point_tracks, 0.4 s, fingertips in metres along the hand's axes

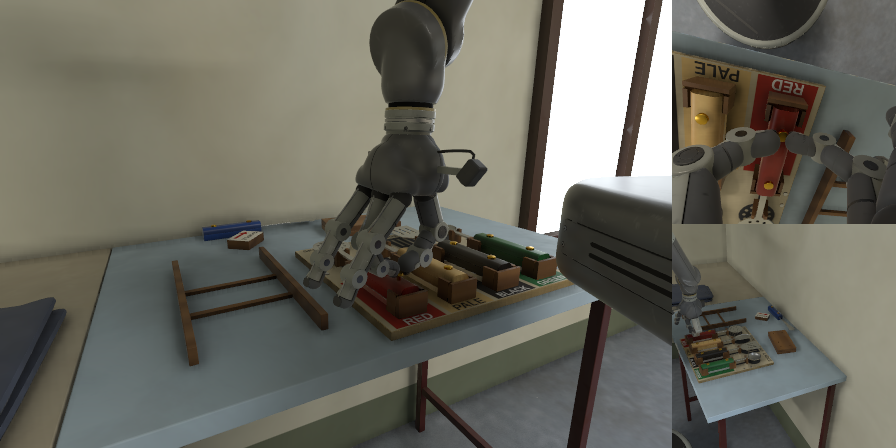R 81 62 492, -4 97 23, -81 10 -58, 5, tips 0 -16 158, 30 110 168, 0 12 161, -30 111 167. Camera 248, -2 -97 -26
0: (403.9, 178.5, 0.465)
1: (403.4, 268.8, 0.499)
2: (390.0, 272.1, 0.485)
3 thumb: (0.000, -0.016, 0.158)
4 index: (0.030, 0.110, 0.168)
5 middle: (0.000, 0.012, 0.161)
6 ring: (-0.030, 0.111, 0.167)

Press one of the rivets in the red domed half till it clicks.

0: (403.8, 173.4, 0.462)
1: (406.5, 263.7, 0.500)
2: (386.4, 268.4, 0.479)
3 thumb: (0.000, -0.021, 0.158)
4 index: (0.030, 0.118, 0.162)
5 middle: (0.000, 0.019, 0.161)
6 ring: (-0.030, 0.119, 0.162)
